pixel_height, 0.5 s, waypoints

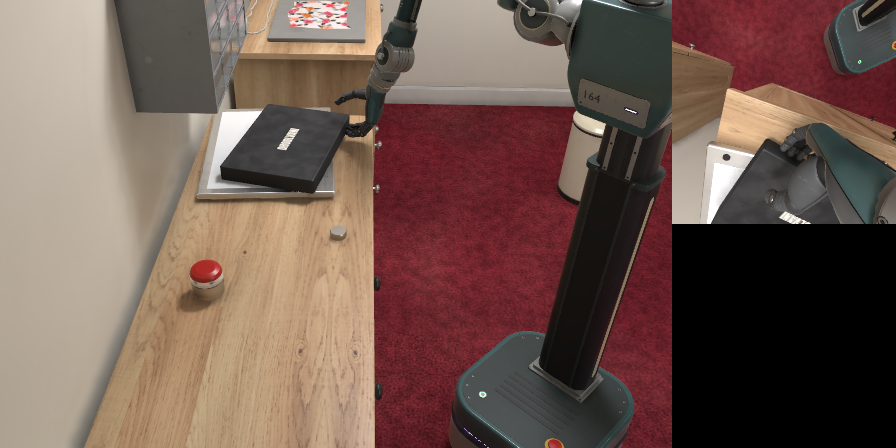R 25 834 1564, -83 46 32, 42 89 -17, 58, tips 15 10 124, 21 83 125, 4 83 125, -12 84 121, -28 86 109. Camera 911, 0 60 80, 100 0 0

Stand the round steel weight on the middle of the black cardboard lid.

R338121076500485500499t500500500i500500500m501499500r500499500
